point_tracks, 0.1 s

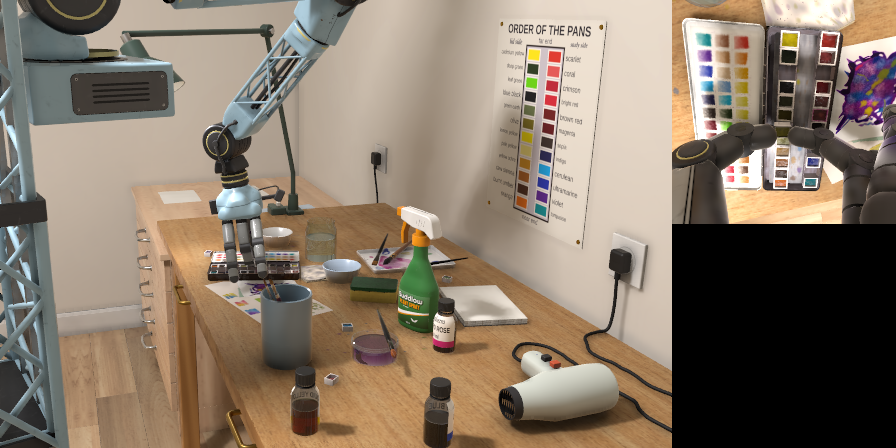R -192 83 1660, 15 96 25, 7 24 -97, 11, tips 0 -20 158, 30 114 165, 0 14 161, -30 114 165. Base. Camera 566, 1 -96 -27
0: (239.8, 208.6, 1.630)
1: (250.0, 257.7, 1.675)
2: (249.5, 261.7, 1.645)
3: (0.000, -0.020, 0.158)
4: (0.030, 0.114, 0.165)
5: (0.000, 0.014, 0.161)
6: (-0.030, 0.114, 0.165)
base: (0.000, 0.000, 0.000)

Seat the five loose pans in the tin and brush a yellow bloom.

0: (239.6, 209.1, 1.630)
1: (249.7, 258.5, 1.673)
2: (249.3, 262.0, 1.647)
3: (0.000, -0.018, 0.157)
4: (0.030, 0.115, 0.165)
5: (0.000, 0.012, 0.160)
6: (-0.030, 0.115, 0.165)
